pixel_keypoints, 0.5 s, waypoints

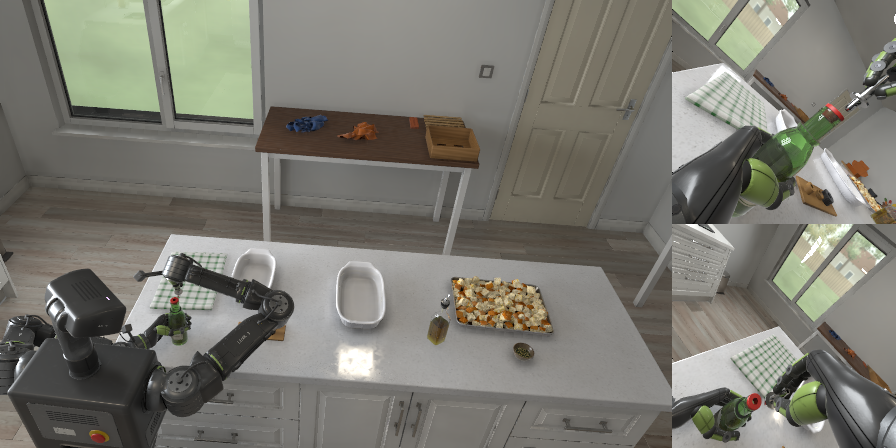R -499 194 1577, -9 72 69, -29 -68 67, 0, tips 15 38 124, 23 54 126, 5 53 125, -10 43 56, -22 42 51. L -498 336 1675, 98 2 22, 17 61 -78, 16, tips 15 -33 122, 21 -70 124, 5 -60 124, -13 -65 120, -27 -81 109. Base. Camera 1367, 6 -80 -59

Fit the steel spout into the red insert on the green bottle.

R332556496338595500338591496t501515495i498490496m500494497r500500500l500500500 L314650500351652504352645497t500477492i500508499m500507498r500505498l501500500 B500500500
